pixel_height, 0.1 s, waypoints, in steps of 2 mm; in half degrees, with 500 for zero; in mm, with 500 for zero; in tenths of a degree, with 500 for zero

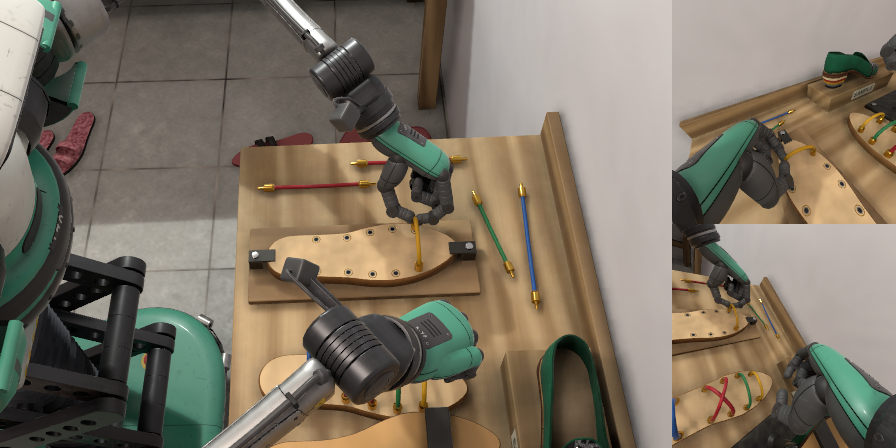R 66 799 333, 0 100 -1, 80 1 60, 8, tips 17 31 106, 18 63 107, 6 44 74, -10 40 66, -21 39 59. L 76 886 560, -5 86 -52, -99 4 15, 0, tips 17 -37 106, 19 -52 108, 7 -45 63, -10 -43 56, -22 -42 51. Base. Camera 1813, -3 84 54, 100 3 0

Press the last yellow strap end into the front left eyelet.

R422361506500500500501t500499500i500500501m500500500r500500500l500500499 L417224462501500500500t501492496i502508495m500500501r500500501l500500500 B500500500
